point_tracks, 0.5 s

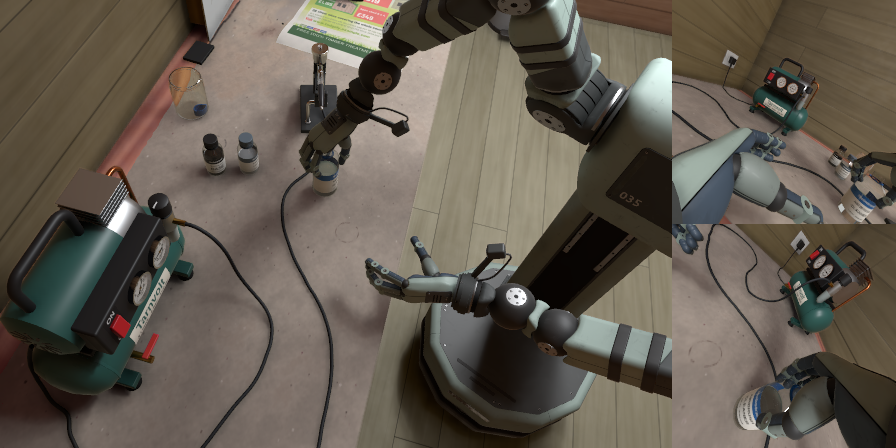R -15 -109 976, -5 53 84, -87 39 -30, 42, tips 12 10 105, 19 63 106, 3 67 106, -10 64 102. L 95 49 862, -53 -62 58, 85 -42 32, 78, tips 13 6 105, 18 -85 105, 3 -84 105, -11 -85 102. Camera 1747, 5 -54 -84
0: (329.9, 119.7, 0.875)
1: (341.4, 158.7, 0.986)
2: (312.4, 170.6, 0.967)
3: (0.012, 0.010, 0.105)
4: (0.019, 0.063, 0.106)
5: (0.003, 0.067, 0.106)
6: (-0.010, 0.064, 0.102)
10: (439.2, 304.5, 0.793)
11: (416.3, 240.1, 0.878)
12: (368.1, 265.9, 0.847)
13: (0.013, 0.006, 0.105)
14: (0.018, -0.085, 0.105)
15: (0.003, -0.084, 0.105)
16: (-0.011, -0.085, 0.102)

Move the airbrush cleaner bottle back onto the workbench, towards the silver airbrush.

0: (329.9, 120.0, 0.875)
1: (345.4, 157.2, 0.989)
2: (308.3, 172.5, 0.965)
3: (0.012, 0.002, 0.105)
4: (0.019, 0.075, 0.106)
5: (0.003, 0.078, 0.106)
6: (-0.010, 0.075, 0.102)
10: (439.1, 304.6, 0.793)
11: (416.2, 240.1, 0.878)
12: (368.0, 265.9, 0.846)
